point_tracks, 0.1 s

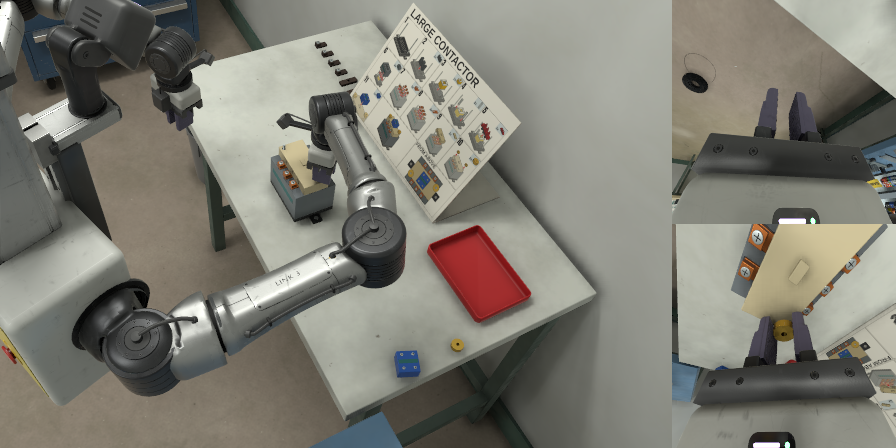R -25 -109 1388, -10 58 81, 31 -75 58, 22. L -326 -221 1380, -9 58 81, 74 58 -34, 18. Base. Camera 1188, 9 -58 -81
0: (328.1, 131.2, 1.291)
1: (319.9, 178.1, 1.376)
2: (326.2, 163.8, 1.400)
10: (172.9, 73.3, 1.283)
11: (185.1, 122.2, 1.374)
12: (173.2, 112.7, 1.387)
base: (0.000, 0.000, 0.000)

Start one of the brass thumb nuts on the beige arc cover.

0: (328.1, 131.6, 1.292)
1: (316.9, 174.4, 1.382)
2: (328.7, 167.3, 1.396)
10: (172.8, 73.0, 1.283)
11: (185.0, 121.9, 1.374)
12: (173.1, 112.3, 1.387)
